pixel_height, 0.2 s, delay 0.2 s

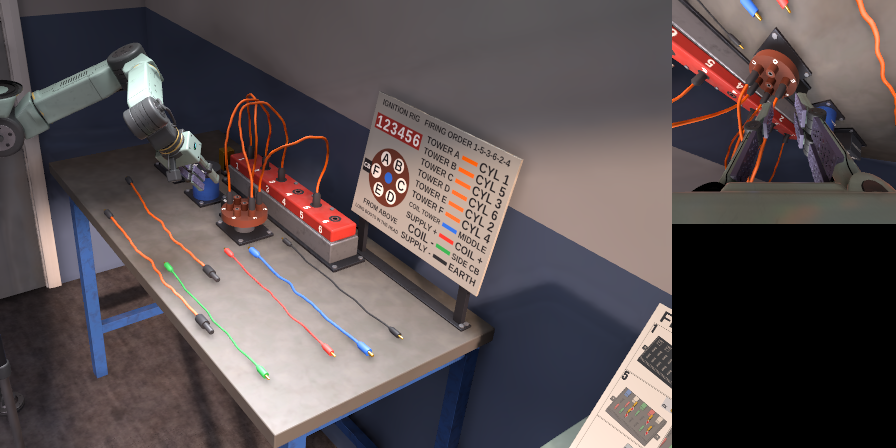R -257 738 1473, 41 77 48, -91 37 18, 27. Base. Camera 909, 3 50 87, 100 -7 0

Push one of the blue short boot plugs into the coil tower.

R227198133458459515500 B500500500
